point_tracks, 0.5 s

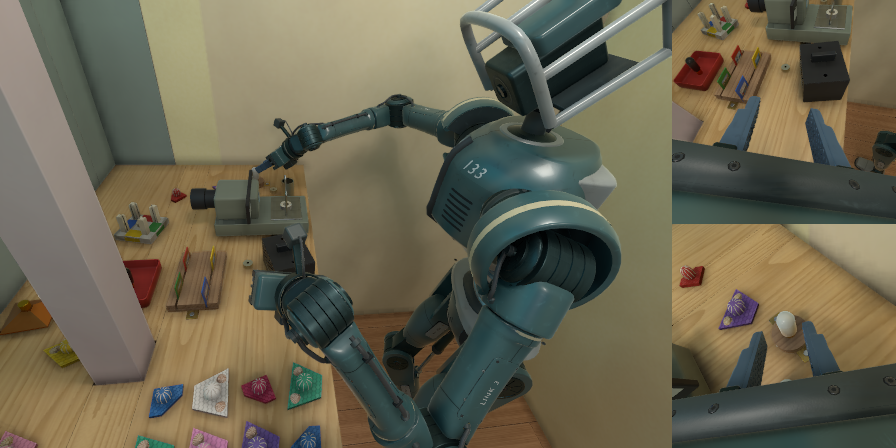R -234 -188 1128, -76 29 58, 36 -54 76, 39. L -102 92 589, -41 -5 91, 90 13 41, 50. Base. Camera 1547, 7 -80 -60
0: (288.1, 149.5, 1.059)
1: (257.7, 168.8, 1.105)
2: (267.3, 161.2, 1.150)
10: (296.1, 293.9, 0.479)
11: (294.3, 278.9, 0.603)
12: (253.6, 276.0, 0.574)
base: (0.000, 0.000, 0.000)

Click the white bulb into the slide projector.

0: (282.9, 154.3, 1.076)
1: (253.3, 172.9, 1.124)
2: (263.0, 165.1, 1.169)
